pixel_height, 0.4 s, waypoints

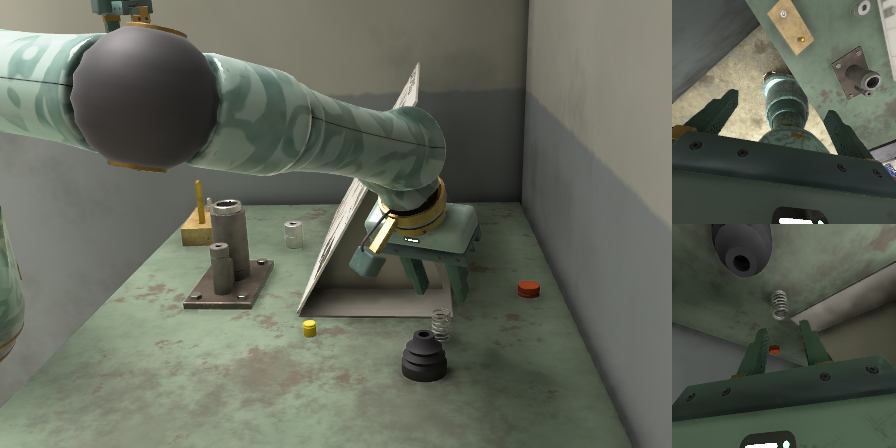R 106 332 756, 26 87 42, -85 0 52, 40. L -324 94 1125, 0 100 0, 59 0 -81, 110. Base. Camera 400, -1 31 95, 100 5 0

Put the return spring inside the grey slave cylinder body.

R439296055 L130062307 B500500500
